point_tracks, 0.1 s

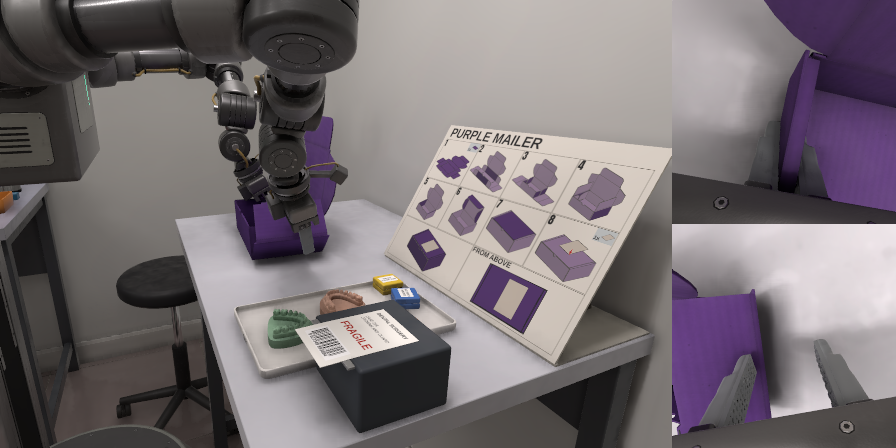R -64 23 811, 9 68 72, 40 64 -65, 53. L -158 -19 1107, 41 82 41, 34 28 -90, 9. Base. Camera 330, 0 -96 -29
0: (290.5, 187.8, 0.724)
1: (294.3, 222.7, 0.835)
2: (308.0, 248.2, 0.787)
10: (251.0, 175.6, 1.058)
11: (275.0, 217.2, 1.094)
12: (272.6, 214.2, 1.120)
base: (0.000, 0.000, 0.000)

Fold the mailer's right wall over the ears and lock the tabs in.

0: (291.8, 185.9, 0.739)
1: (296.1, 212.7, 0.857)
2: (312.4, 240.1, 0.814)
10: (249.5, 183.0, 1.064)
11: (275.6, 222.7, 1.100)
12: (273.4, 219.8, 1.125)
